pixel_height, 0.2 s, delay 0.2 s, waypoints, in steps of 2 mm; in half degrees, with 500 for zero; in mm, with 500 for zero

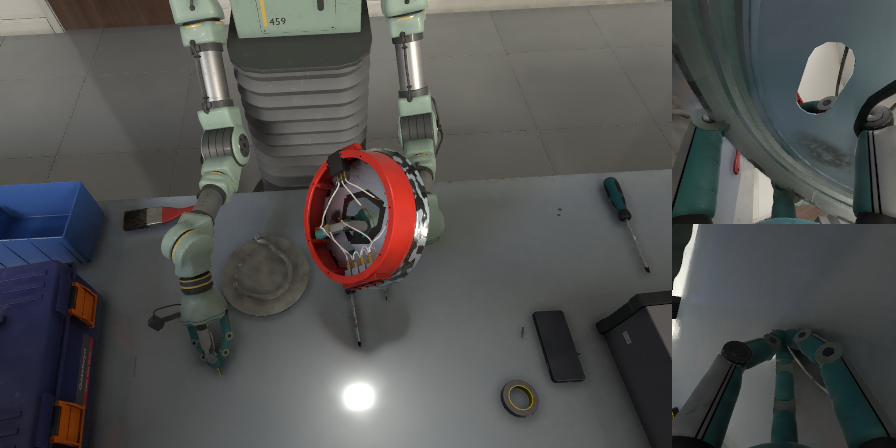R -263 893 251, 15 69 -71, -13 73 67, 0, tips 0 -4 148, 5 4 149, -5 4 148. L -55 728 432, -93 -25 -27, 30 -93 -19, 19, tips 0 22 138, 13 -9 139, -13 -8 138. Camera 1664, -2 84 54, 100 2 0

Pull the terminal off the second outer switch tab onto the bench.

R214359385500500500518t500485499i511506498m489506499 L315237469501500499485t500476492i482526483m519524483
